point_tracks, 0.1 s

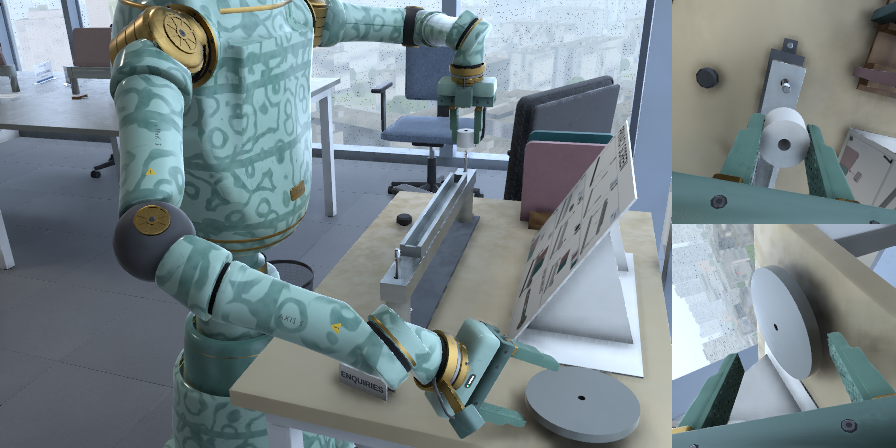R 237 203 783, 87 33 38, -43 88 23, 73. L 270 -181 1330, 8 88 47, 94 10 -34, 34. Base. Camera 559, -4 -92 -38
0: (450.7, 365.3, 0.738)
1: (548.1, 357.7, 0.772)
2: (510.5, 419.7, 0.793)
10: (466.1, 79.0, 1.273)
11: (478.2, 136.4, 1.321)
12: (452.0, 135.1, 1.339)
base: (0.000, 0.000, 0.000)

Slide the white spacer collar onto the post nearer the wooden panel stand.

0: (450.4, 364.8, 0.738)
1: (547.9, 357.3, 0.773)
2: (510.3, 419.3, 0.793)
10: (466.6, 81.5, 1.272)
11: (476.2, 138.9, 1.321)
12: (454.9, 137.7, 1.336)
